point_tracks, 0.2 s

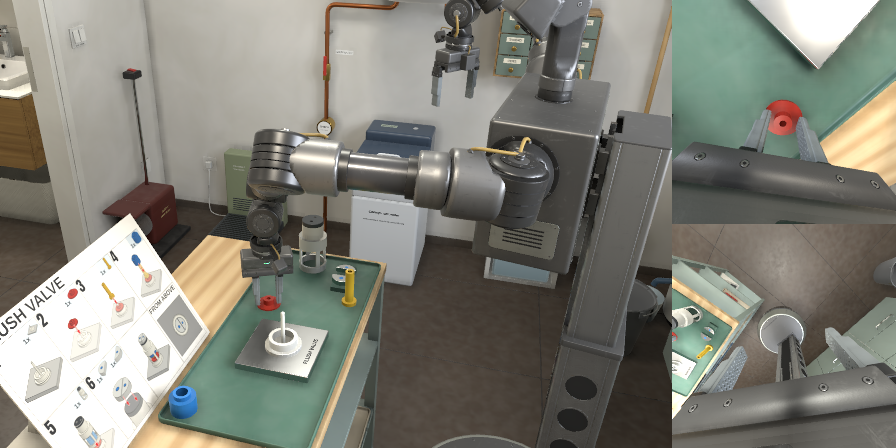R 294 -319 1571, -2 88 47, 80 -27 54, 110. L -153 167 1410, -2 88 47, -98 7 -18, 36. Camera 838, 2 -88 -47
0: (457.4, 47.6, 1.514)
1: (433.7, 100.3, 1.536)
2: (469.6, 91.8, 1.606)
10: (265.5, 251.0, 1.354)
11: (254.5, 298.0, 1.405)
12: (279.4, 295.7, 1.415)

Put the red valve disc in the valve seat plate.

0: (457.4, 47.5, 1.514)
1: (433.7, 100.2, 1.536)
2: (469.6, 91.7, 1.606)
10: (265.6, 250.9, 1.354)
11: (258.8, 297.5, 1.406)
12: (275.3, 296.0, 1.413)
